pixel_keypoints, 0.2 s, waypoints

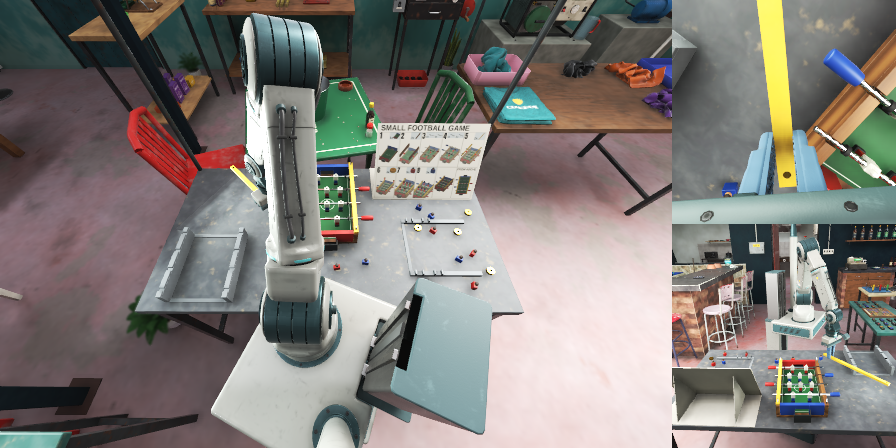R -200 -44 843, 0 55 83, 73 -57 38, 15. Base. Head -67 56. Camera 813, 0 -56 -83

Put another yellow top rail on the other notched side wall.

R462449495462485502470483488 B499500500 E500500
